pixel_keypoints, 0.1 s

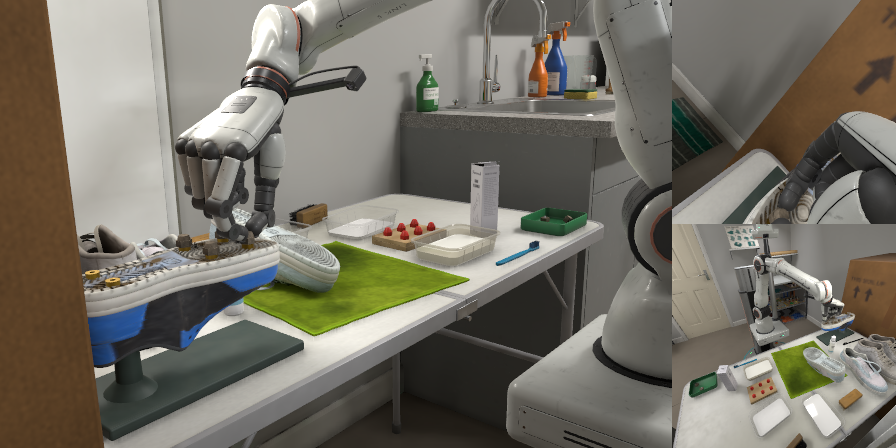R -113 21 806, -3 99 14, -43 12 -90, 2, tips 24 49 154, 26 81 157, 9 64 89, -14 61 79, -31 60 72. Base. Camera 1072, -3 -97 -24

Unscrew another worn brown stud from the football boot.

R403377501409523497407525500t501508496i502490495m500500500r500500500l501500500 B500500500
